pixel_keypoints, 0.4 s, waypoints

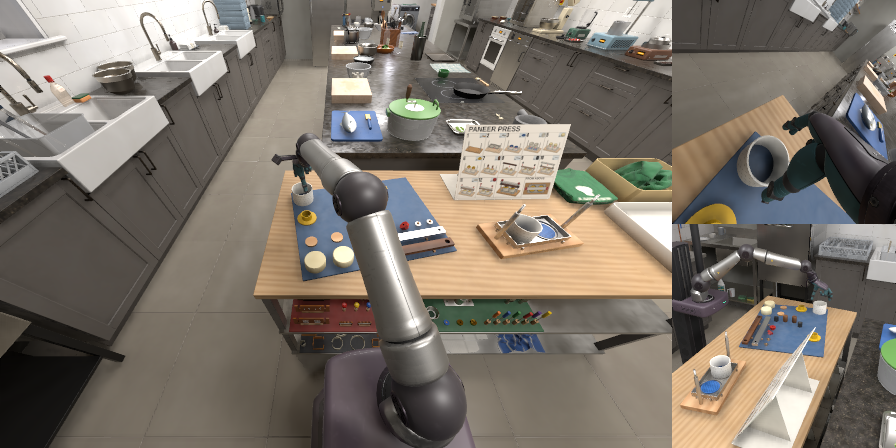R -139 -172 902, 0 67 74, -38 -69 62, 96, tips 14 -9 124, 24 102 125, 6 103 126, -10 40 66, -21 39 60. Base. Head 0 48. Camera 1510, 0 -67 -74

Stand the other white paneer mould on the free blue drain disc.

R461398506t500500500i500500500m500500500r500500499l500500500 B500500500
